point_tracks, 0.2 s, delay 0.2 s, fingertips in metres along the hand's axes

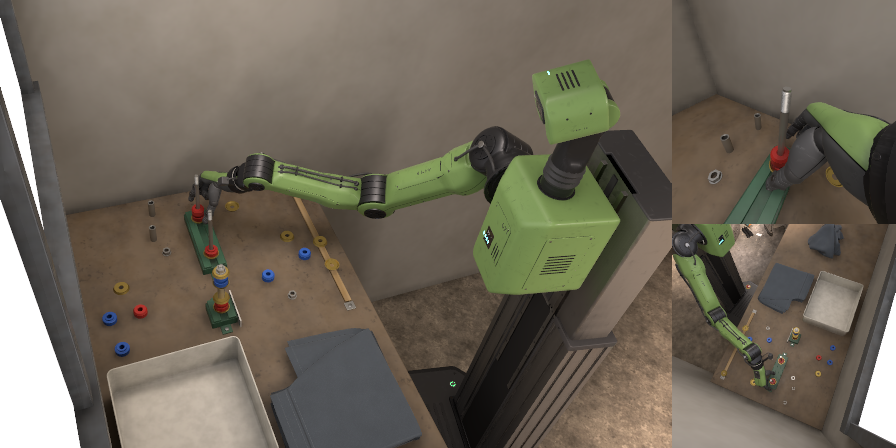R -338 -41 1684, -49 75 44, -54 -66 53, 46, tips 15 7 127, 14 91 127, 6 44 68, -10 41 60. Base. Camera 2109, 11 -68 -73
0: (218.7, 168.3, 1.632)
1: (204.4, 215.1, 1.667)
2: (193.0, 198.1, 1.702)
3 thumb: (0.015, 0.007, 0.127)
4 index: (0.014, 0.091, 0.127)
5 middle: (0.006, 0.044, 0.068)
6 ring: (-0.010, 0.041, 0.060)
base: (0.000, 0.000, 0.000)

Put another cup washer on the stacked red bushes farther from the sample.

0: (218.7, 168.3, 1.632)
1: (206.6, 218.4, 1.660)
2: (190.9, 194.8, 1.709)
3 thumb: (0.015, -0.012, 0.123)
4 index: (0.015, 0.106, 0.124)
5 middle: (0.006, 0.043, 0.073)
6 ring: (-0.010, 0.041, 0.065)
